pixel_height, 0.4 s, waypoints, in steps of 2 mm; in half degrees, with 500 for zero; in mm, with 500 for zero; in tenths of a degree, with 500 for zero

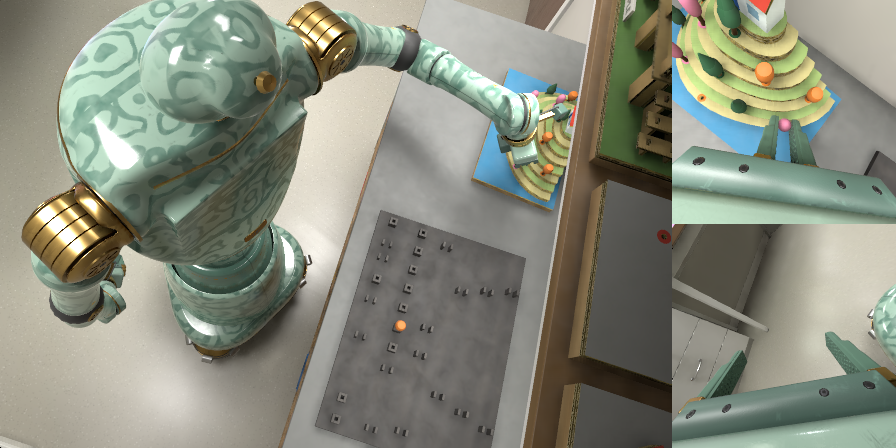R -492 1415 411, -42 53 74, 87 47 16, 110. L 543 1019 559, 49 87 5, 11 0 -99, 16. Base. Camera 1945, 11 93 35, 99 -11 0

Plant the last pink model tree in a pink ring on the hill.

R091253265 L519159454501500500498 B500500500
